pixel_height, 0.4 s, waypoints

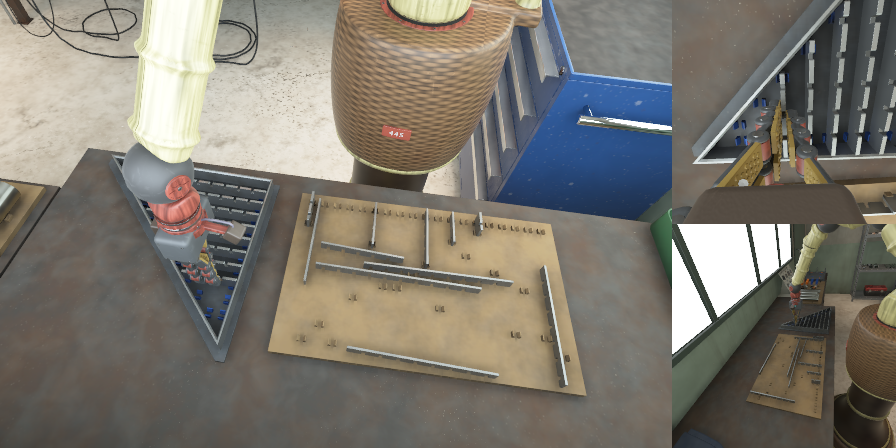R -205 668 338, 0 100 0, 16 0 99, 4. Camera 714, 3 83 56, 100 -4 0

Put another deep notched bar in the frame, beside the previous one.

R207273045500500500515
